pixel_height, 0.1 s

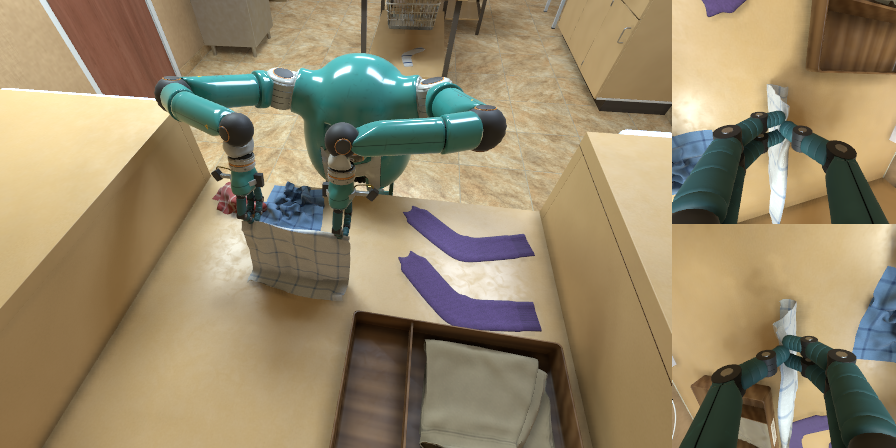R -248 663 579, -5 96 -26, 20 26 94, 0, tips 0 -3 141, 12 6 144, -12 7 144. L -21 662 524, -6 96 -27, -21 -27 -94, 0, tips 0 4 142, 12 -7 145, -12 -6 145. Base. Camera 878, -4 77 64, 100 5 0

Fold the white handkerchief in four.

R254218198505500499500t500512493i500488494m500488494 L341231198505500499500t500485492i500515493m500513494
